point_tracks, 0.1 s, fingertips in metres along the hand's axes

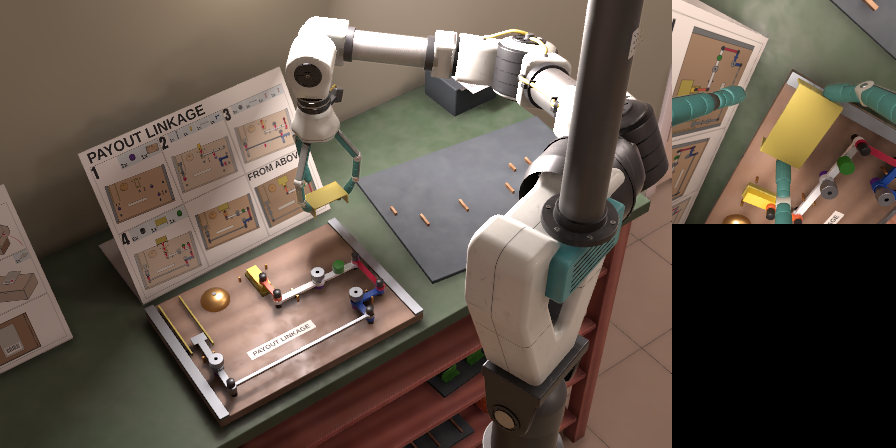R -29 -62 1905, 5 71 70, 53 57 -62, 80, tips 0 -45 199, 41 23 200, -41 23 199. Base. Camera 1395, -4 -72 -70
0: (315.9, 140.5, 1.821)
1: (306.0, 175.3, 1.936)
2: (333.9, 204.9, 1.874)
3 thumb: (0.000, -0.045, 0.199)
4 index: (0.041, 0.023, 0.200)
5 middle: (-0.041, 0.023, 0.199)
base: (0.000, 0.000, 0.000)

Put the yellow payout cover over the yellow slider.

0: (276.3, 162.4, 1.786)
1: (270.4, 198.8, 1.896)
2: (293.7, 225.0, 1.843)
3 thumb: (0.000, -0.045, 0.200)
4 index: (0.024, 0.021, 0.198)
5 middle: (-0.025, 0.021, 0.197)
